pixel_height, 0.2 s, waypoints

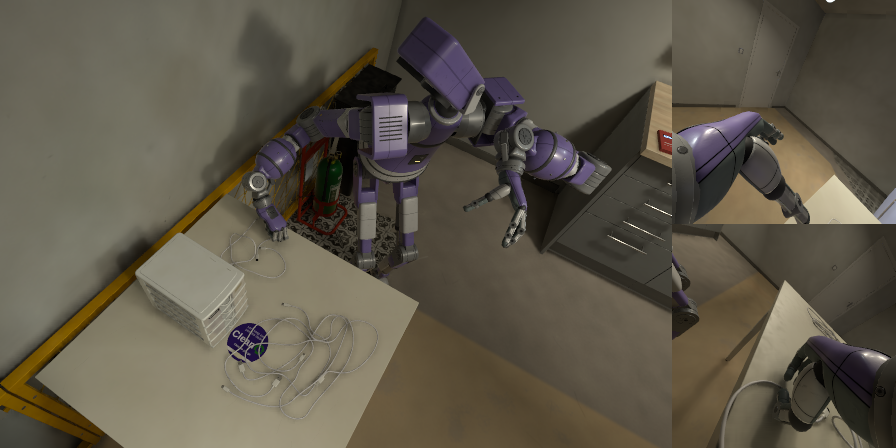R -74 1230 820, -7 98 -18, 75 -7 -65, 6, tips 18 32 106, 18 63 107, 6 43 74, -10 41 66. L 442 732 565, -64 57 -51, -62 1 79, 96, tips 15 12 123, 21 -106 124, 4 -106 125, -13 -107 122. Camera 1231, 9 80 59, 99 -12 0

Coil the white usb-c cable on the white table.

R274237000501499500498t500503500i500498501m500501500r500500499 L486223499
